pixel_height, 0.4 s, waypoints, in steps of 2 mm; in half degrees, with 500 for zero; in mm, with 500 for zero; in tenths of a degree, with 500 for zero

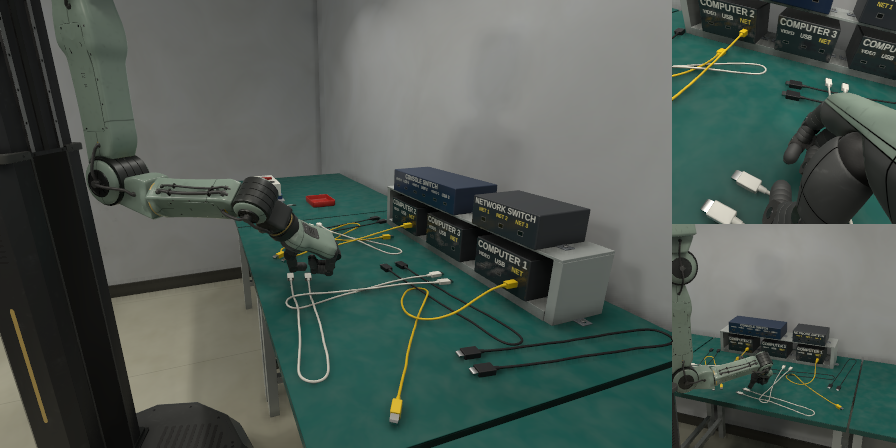R -63 373 823, -11 91 39, 97 2 23, 11, tips 22 35 129, 24 78 131, 8 52 89, -14 48 80. Base. Camera 1211, -1 30 95, 100 2 0

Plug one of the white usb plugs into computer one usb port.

R309270418500499501499t500500500i500500500m500500500r500501499 B500500500
